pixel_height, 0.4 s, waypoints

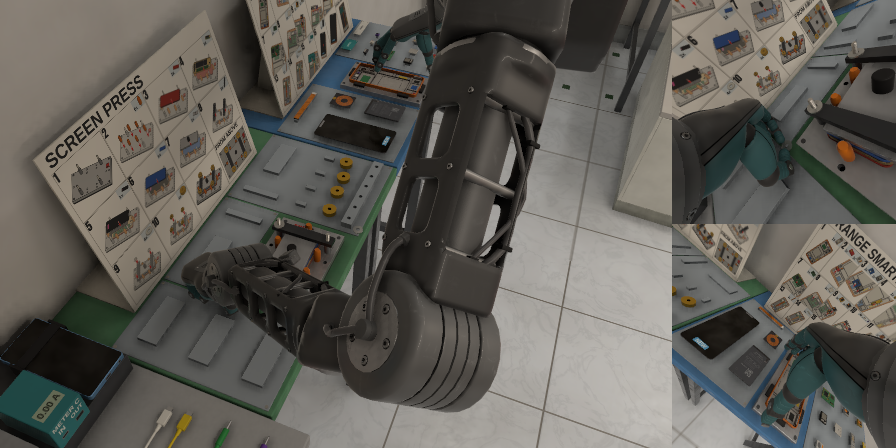R 160 710 1110, 0 100 0, -98 0 21, 96, tips 15 -12 123, 21 106 124, 4 106 125, -13 107 122. L -174 806 574, -3 100 3, 67 4 -74, 4, tips 17 -33 106, 18 -59 108, 7 -44 68, -10 -40 59. Base. Camera 801, 1 73 68, 100 -2 0

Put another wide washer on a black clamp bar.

R405068091t500500500i500500500r500500500 L226289026500499500496t501499499i501504499m500499497r500499499 B500500500
